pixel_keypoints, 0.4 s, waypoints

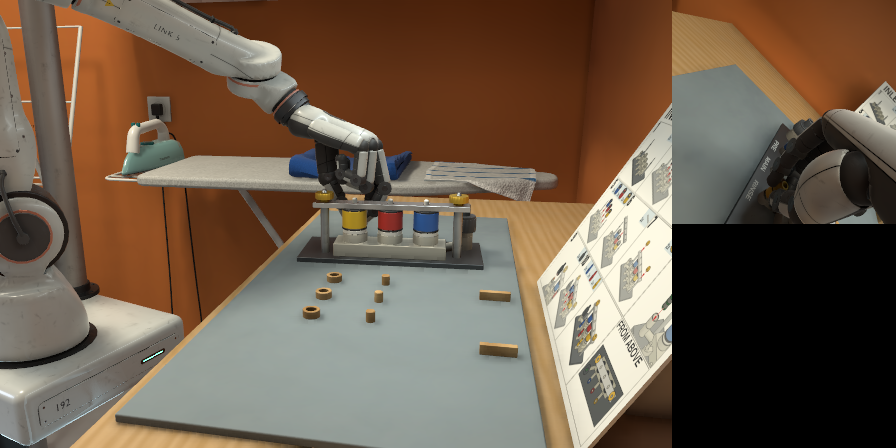R 35 -17 1036, 13 98 14, 99 -12 -11, 0, tips 20 56 176, 34 77 178, 8 77 177, -14 61 80, -31 59 73. Base. Camera 320, -1 -97 -26

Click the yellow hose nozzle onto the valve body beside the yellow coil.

R510392503514499503525497503t503518494i497491497m500493496r500500500l501500500 B500500500
